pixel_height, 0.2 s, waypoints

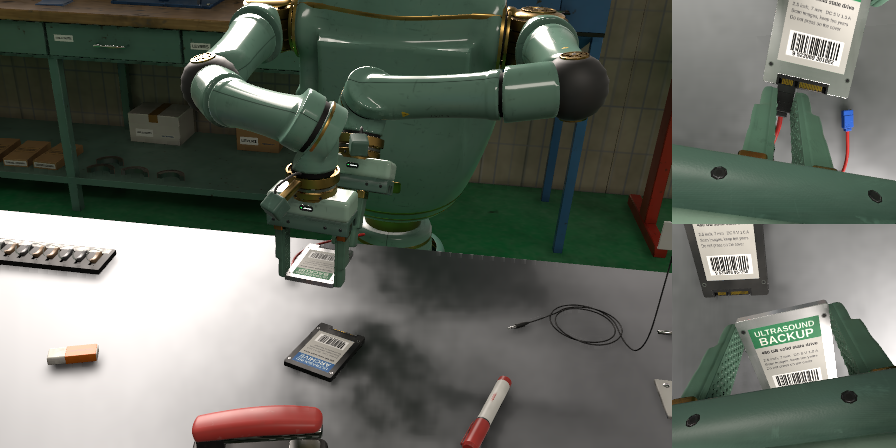R -22 511 844, 0 100 -1, -95 0 31, 69. L 24 508 937, -14 89 -43, -95 0 31, 13. Camera 595, 1 46 89, 100 -2 0

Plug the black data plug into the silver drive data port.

R312270084501499499490 L342240087497500501487
